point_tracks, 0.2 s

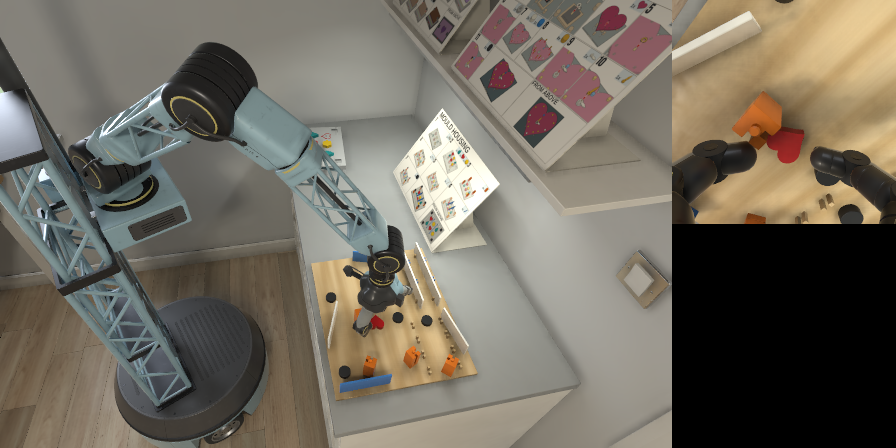R 104 250 1053, -1 70 71, 61 -56 56, 47, tips 0 -36 158, 30 124 157, 0 34 160, -30 124 157. Camera 966, 1 -70 -71
0: (378.0, 290.9, 0.968)
1: (367.1, 325.7, 1.035)
2: (380.9, 308.3, 1.072)
3: (0.000, -0.036, 0.158)
4: (0.030, 0.124, 0.157)
5: (0.000, 0.034, 0.160)
6: (-0.030, 0.124, 0.157)

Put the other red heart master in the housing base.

0: (377.2, 296.3, 0.984)
1: (366.7, 330.2, 1.051)
2: (380.3, 313.0, 1.088)
3: (0.000, -0.037, 0.158)
4: (0.030, 0.124, 0.158)
6: (-0.030, 0.124, 0.158)
